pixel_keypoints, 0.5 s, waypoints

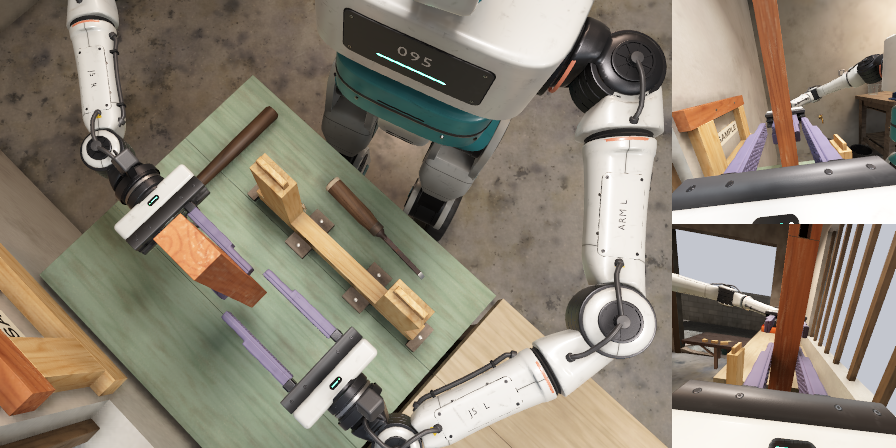R -143 76 782, 72 68 -14, -69 70 -16, 36. L -110 99 742, -72 -68 14, 69 -71 16, 64. Base. Camera 1144, 0 -21 -98

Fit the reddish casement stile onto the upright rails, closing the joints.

R338491499408561498385597500 L451660511 B500500500
